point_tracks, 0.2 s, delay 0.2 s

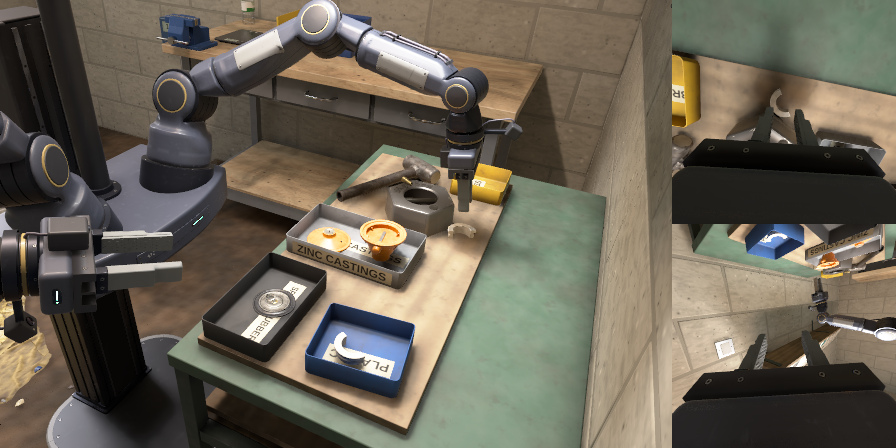R -189 36 575, 89 -3 46, -41 -51 75, 50. L 258 -46 1034, 12 87 48, -34 49 -80, 30. Base. Camera 1501, 4 -84 -55
0: (40.5, 262.7, 0.519)
1: (170.2, 273.6, 0.548)
2: (159.8, 238.4, 0.601)
10: (464.0, 143.5, 0.976)
11: (462.4, 205.9, 1.015)
12: (466.0, 194.5, 1.054)
base: (0.000, 0.000, 0.000)

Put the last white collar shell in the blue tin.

0: (40.5, 262.6, 0.519)
1: (170.1, 273.4, 0.548)
2: (159.8, 238.3, 0.601)
10: (468.7, 139.8, 0.991)
11: (466.4, 201.3, 1.030)
12: (470.4, 190.1, 1.069)
